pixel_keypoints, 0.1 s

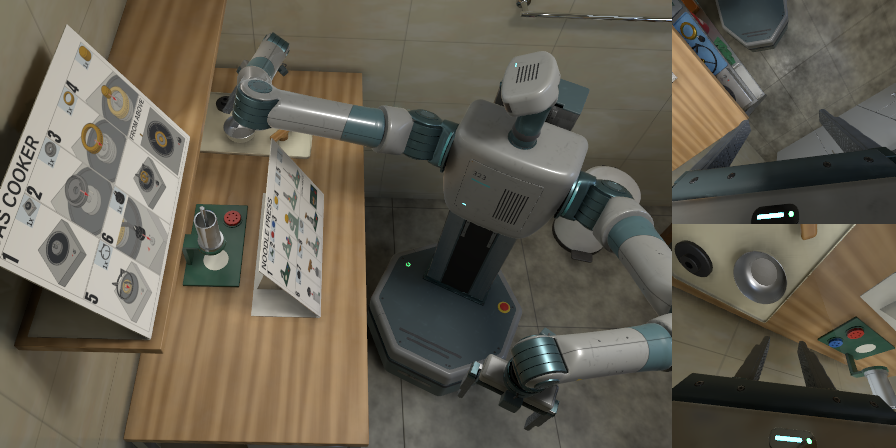R -320 -329 1786, -56 65 50, 44 75 -48, 52. L 317 363 1160, -4 54 84, 89 40 -22, 128. Base. Camera 1505, 4 -54 -84

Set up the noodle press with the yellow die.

R412281533390314533398337534 L675743500693796500623745500 B500500500
